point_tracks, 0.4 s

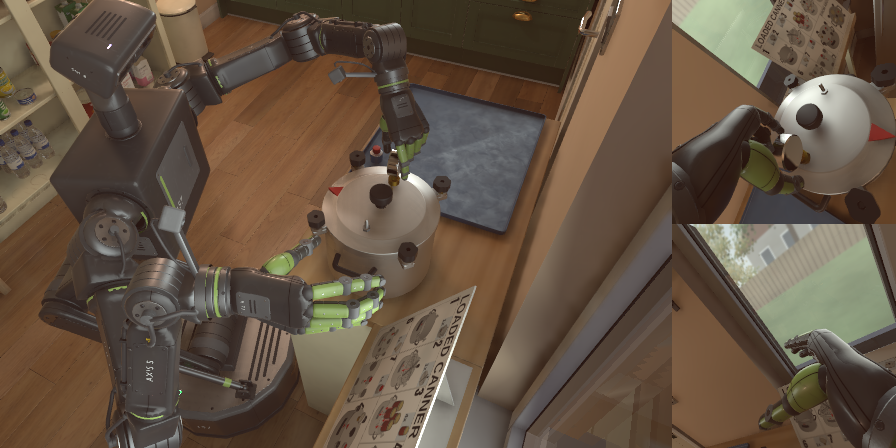R 8 48 595, 77 -33 55, 64 41 -65, 96, tips 15 -12 123, 21 106 124, 4 106 125, -13 107 122, -28 104 102. L 120 -127 965, 5 63 77, -34 -72 61, 46, tips 15 -5 124, 15 -88 125, 7 -44 70, -10 -40 62, -21 -39 56. Base. Camera 898, -4 -64 -77
0: (258.4, 302.1, 0.529)
1: (312.6, 241.0, 0.633)
2: (373.9, 284.7, 0.558)
3: (0.015, -0.012, 0.123)
4: (0.021, 0.106, 0.124)
5: (0.004, 0.106, 0.125)
6: (-0.013, 0.107, 0.122)
7: (-0.028, 0.104, 0.102)
10: (397.7, 111.1, 0.872)
11: (388.2, 149.5, 0.985)
12: (401.7, 170.4, 0.945)
13: (0.015, -0.005, 0.124)
14: (0.015, -0.088, 0.125)
15: (0.007, -0.044, 0.070)
16: (-0.010, -0.040, 0.062)
17: (-0.021, -0.039, 0.056)
base: (0.000, 0.000, 0.000)

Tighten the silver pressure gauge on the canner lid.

0: (258.4, 302.7, 0.528)
1: (312.6, 241.5, 0.632)
2: (373.9, 285.4, 0.557)
10: (398.0, 110.8, 0.870)
11: (379.1, 156.0, 0.972)
12: (410.5, 164.0, 0.953)
14: (0.015, -0.089, 0.125)
15: (0.007, -0.044, 0.074)
16: (-0.010, -0.040, 0.066)
17: (-0.022, -0.040, 0.059)
